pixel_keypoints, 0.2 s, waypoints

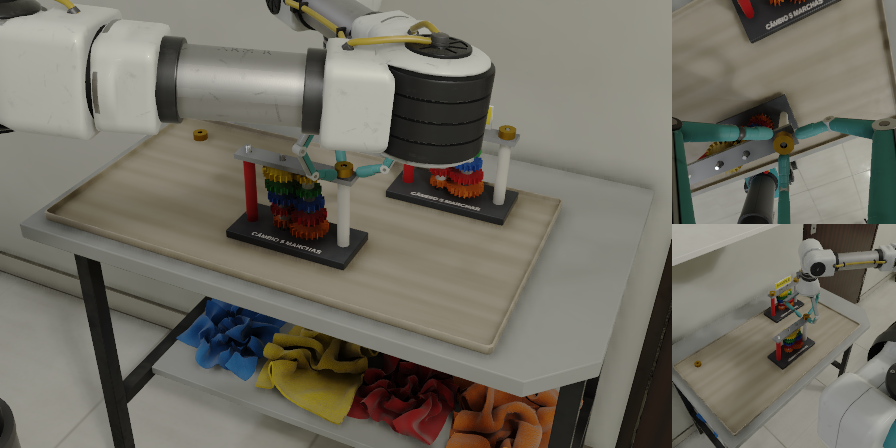R 12 -55 1196, 0 83 55, 20 54 -82, 33, tips 0 -23 167, 19 12 168, -20 12 168. Base. Camera 739, 0 -83 -55

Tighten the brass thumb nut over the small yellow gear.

R509327500504428499511454502t500502500i498498500m503499500 B500500500
